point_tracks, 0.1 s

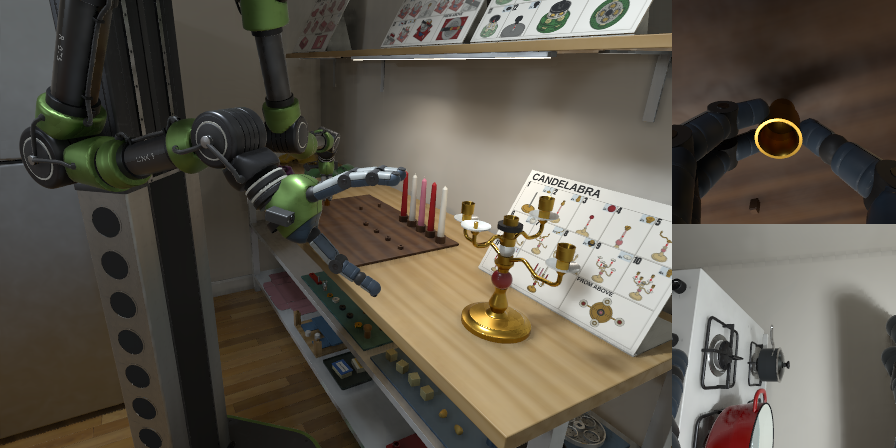R 52 12 510, 90 28 -34, 13 -91 -40, 126, tips 0 -75 146, 12 74 147, -12 74 147. L -35 -108 1610, 1 93 36, -6 -36 93, 19, tips 0 17 144, 12 -18 145, -12 -19 146. Base. Camera 535, 0 -93 -36
0: (292.0, 206.3, 0.551)
1: (368.5, 284.2, 0.539)
2: (388.9, 174.8, 0.480)
3: (0.000, -0.075, 0.146)
4: (0.012, 0.074, 0.147)
5: (-0.012, 0.074, 0.147)
10: (325.3, 163.5, 1.566)
11: (325.5, 193.1, 1.628)
12: (326.0, 196.1, 1.592)
13: (0.000, 0.017, 0.144)
14: (0.012, -0.018, 0.145)
15: (-0.012, -0.019, 0.146)
base: (0.000, 0.000, 0.000)

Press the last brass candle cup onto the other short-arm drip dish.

0: (291.9, 206.4, 0.551)
1: (368.4, 284.3, 0.539)
2: (388.7, 175.0, 0.480)
10: (325.4, 161.9, 1.564)
11: (325.7, 192.1, 1.618)
12: (326.0, 193.9, 1.596)
13: (0.000, 0.004, 0.138)
14: (0.012, -0.007, 0.141)
15: (-0.012, -0.006, 0.141)
